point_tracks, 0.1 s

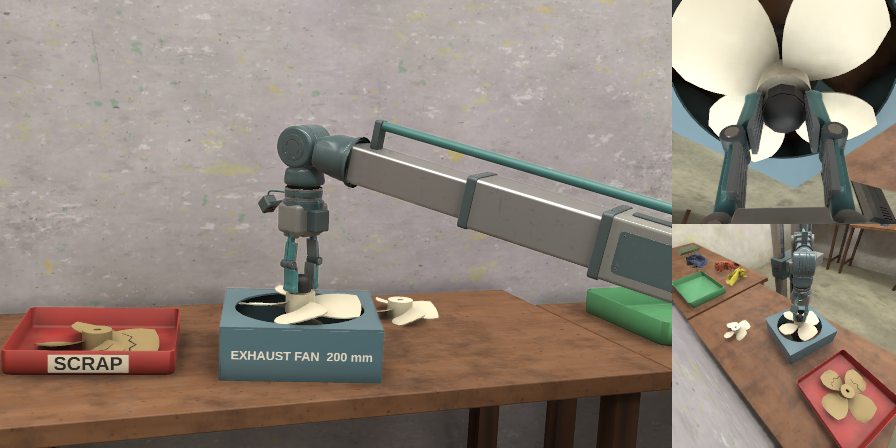R -59 96 1724, -3 98 17, 70 -10 71, 33. Base. Camera 524, 4 -98 -17
0: (302.1, 209.7, 1.704)
1: (288.4, 282.5, 1.705)
2: (311.5, 278.1, 1.743)
base: (0.000, 0.000, 0.000)

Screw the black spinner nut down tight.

0: (302.5, 209.7, 1.704)
1: (294.3, 280.5, 1.721)
2: (305.7, 280.1, 1.728)
